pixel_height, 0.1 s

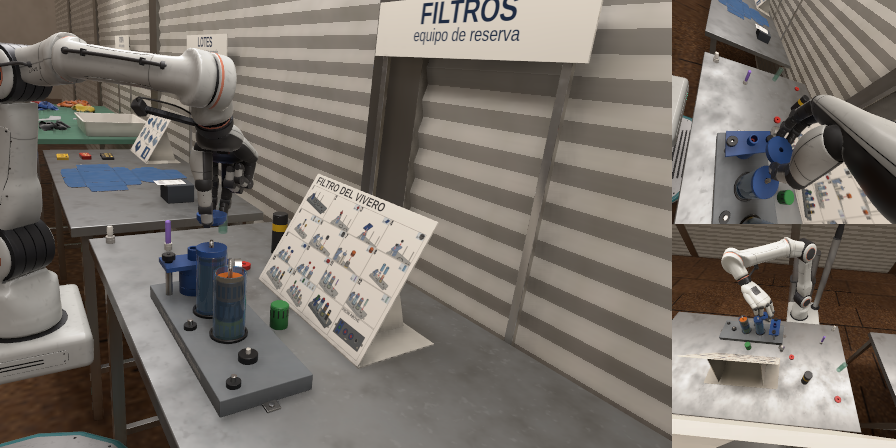R -221 284 937, -1 100 1, 4 -1 100, 48, tips 21 32 176, 34 101 178, 9 100 178, -14 60 79, -31 59 72. Base. Camera 507, 3 29 96, 100 -9 0

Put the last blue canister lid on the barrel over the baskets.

R226212235499513499485t501519496i499489498m500490497r500500500l501500500 B500500500
